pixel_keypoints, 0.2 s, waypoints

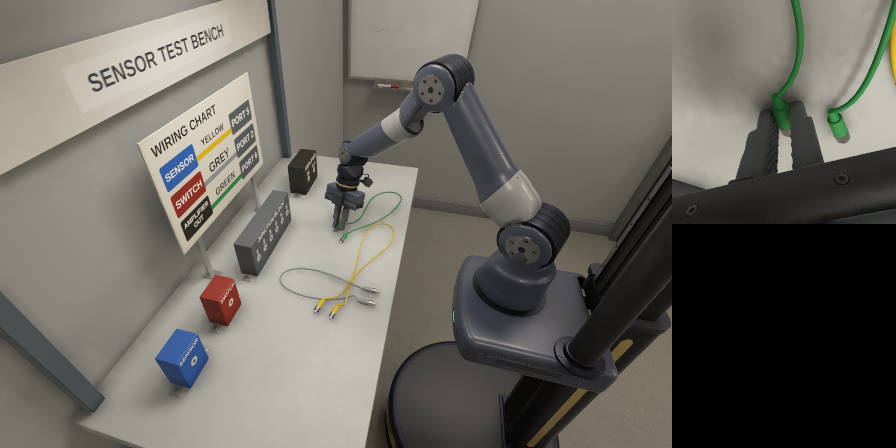R 9 3 1071, -18 90 39, 81 36 -46, 13. Base. Camera 1583, -2 -77 -64

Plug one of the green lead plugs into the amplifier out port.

R509445500500499497505502502 B500500500
